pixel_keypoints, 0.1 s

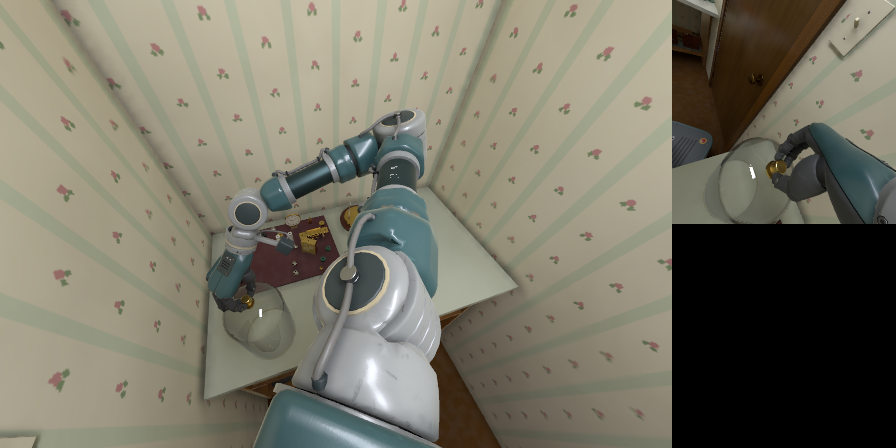R -209 171 515, 0 66 75, -54 64 -55, 13, tips 15 33 124, 24 61 125, 6 60 125, -10 43 56, -22 42 51. Base. Head -73 49. Camera 790, 0 -66 -75

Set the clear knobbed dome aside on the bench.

R391577504413609496406621510t502518494i498492497m500491496r500500500l500500500 B500500500
